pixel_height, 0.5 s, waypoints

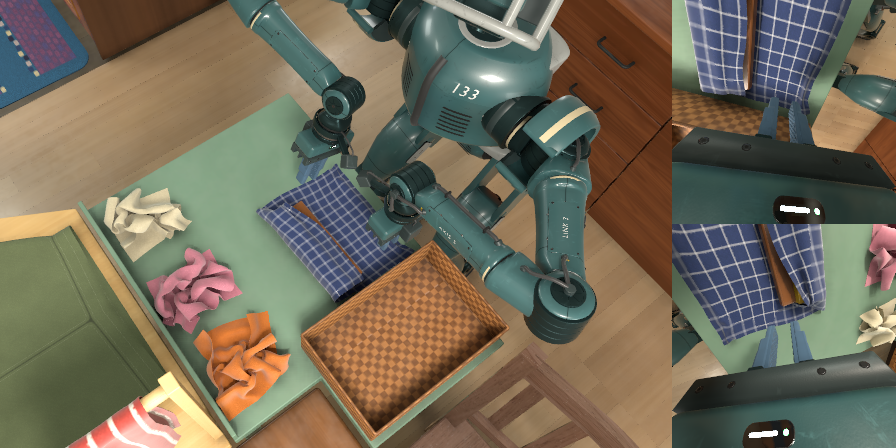R -8 1137 632, -30 93 -23, -74 -38 -56, 19. L 149 1143 496, -8 100 -6, 79 10 61, 16. Base. Camera 1212, 4 91 42, 100 -4 0

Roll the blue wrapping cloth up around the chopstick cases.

R307189076491500512500 L395242062505500494503
